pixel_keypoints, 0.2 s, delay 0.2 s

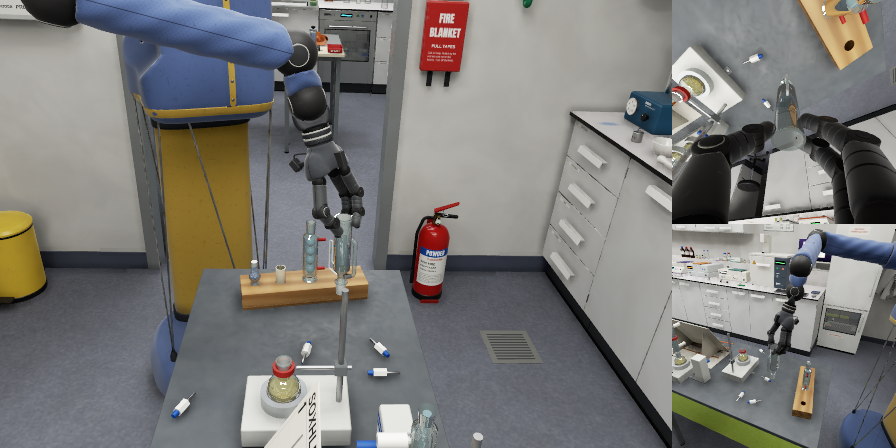R 14 -1 1170, 27 92 27, 54 -38 75, 27, tips 0 -23 176, 15 29 178, -15 25 177. Camera 838, 4 -88 -47

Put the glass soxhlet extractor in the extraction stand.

R482421443489512442501505429t500527488i500476492m500480493
